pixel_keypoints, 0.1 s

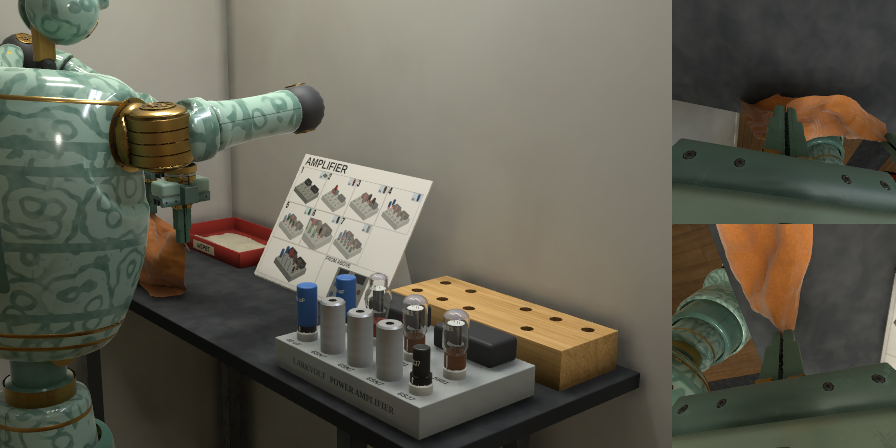R -316 26 1941, 1 97 24, 78 -16 61, 2. L -410 -35 2082, 1 97 23, 63 18 -76, 2. Base. Camera 624, 0 -97 -24

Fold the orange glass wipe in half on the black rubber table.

R350440505347525504358522506 L318402506325483504318480507 B500500500
